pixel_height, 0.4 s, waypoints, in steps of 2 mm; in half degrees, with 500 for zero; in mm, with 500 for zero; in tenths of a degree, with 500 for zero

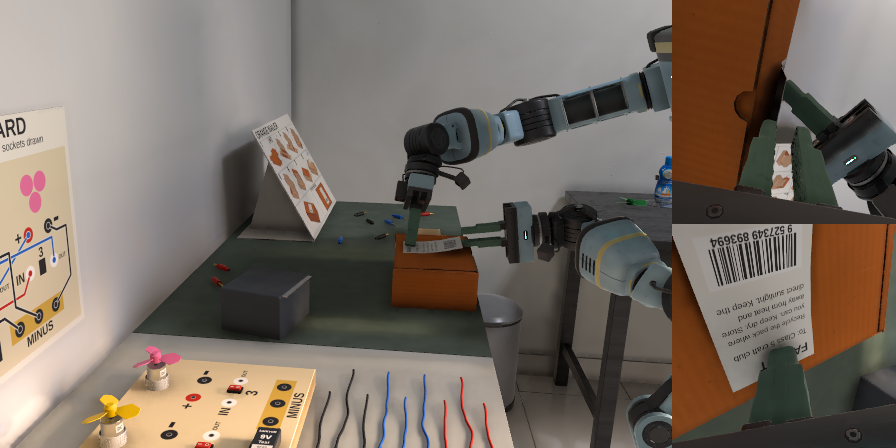R 153 362 1210, -16 88 -45, -3 -46 -89, 0. L 264 352 1204, -98 14 11, -14 -99 1, 14. Base. Camera 1232, 0 26 96, 100 -1 0

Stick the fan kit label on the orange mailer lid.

R411237437500500500500 L505231447500500500500 B500500500
